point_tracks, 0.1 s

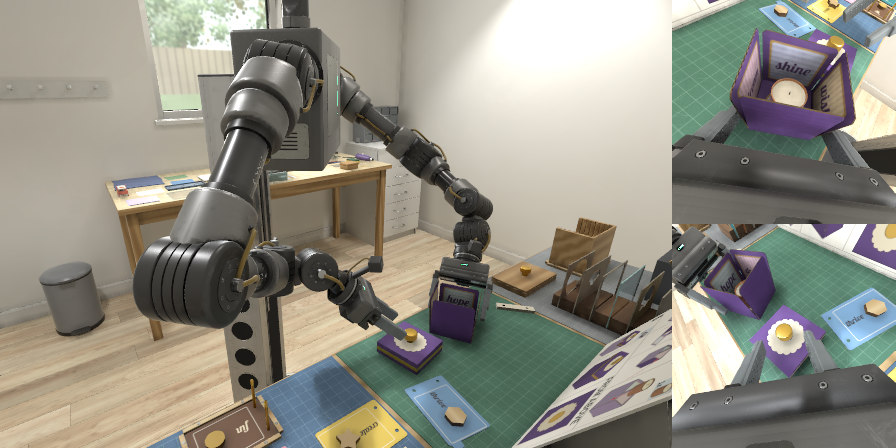R 120 202 737, 76 57 30, 10 35 -93, 54. L 287 202 861, -33 85 -42, -90 -15 42, 108. Base. Camera 524, -1 -94 -35
0: (349.8, 292.1, 0.701)
1: (389.6, 311.9, 0.771)
2: (398.9, 333.9, 0.702)
10: (464.8, 263.0, 0.911)
11: (428.6, 301.5, 0.888)
12: (484.1, 314.7, 0.835)
base: (0.000, 0.000, 0.000)

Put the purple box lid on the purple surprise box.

0: (349.8, 292.0, 0.701)
1: (389.6, 311.7, 0.772)
2: (398.9, 333.8, 0.703)
10: (464.7, 262.9, 0.911)
11: (428.5, 301.5, 0.888)
12: (484.0, 314.7, 0.834)
